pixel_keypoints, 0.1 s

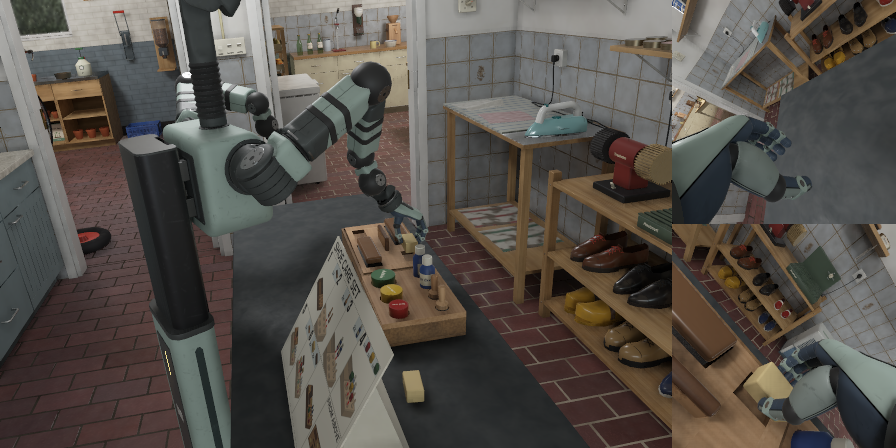R 197 38 1451, 7 92 38, 98 -14 13, 29, tips 13 16 104, 17 57 105, 3 57 105, -11 56 103. L -122 -166 1773, 8 92 39, -67 34 -66, 41, tips 13 -13 105, 17 -66 105, 3 -66 106, -10 -66 102. Base. Camera 728, -8 -92 -39

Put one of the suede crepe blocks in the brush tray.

R571460502566524502579521501t499513497i501493498m500497499r500497499 L458369500454427498469418502t500501500i500500500m500500500r500501500 B500500500
